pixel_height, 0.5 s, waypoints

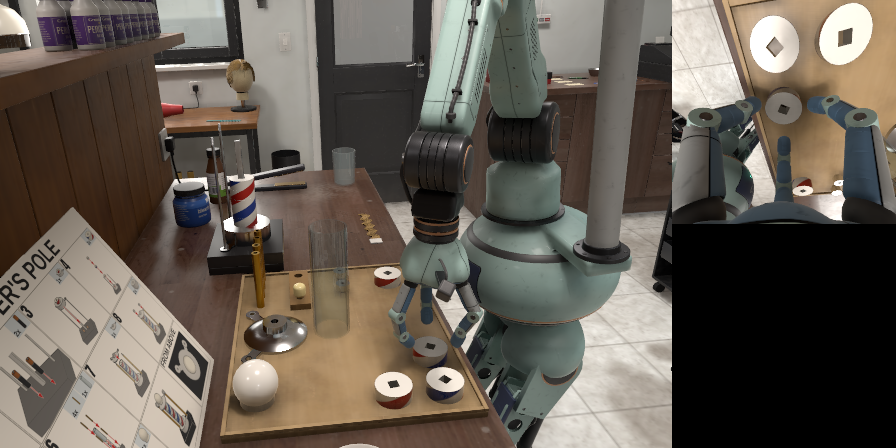R 123 436 635, 0 100 -1, -86 0 52, 60, tips 0 -38 147, 33 19 146, -33 19 147. Base. Camera 494, -1 39 92, 100 3 0

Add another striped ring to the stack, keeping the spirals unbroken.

R429346028500499500500t500500500i501501500m499501500 B500500500
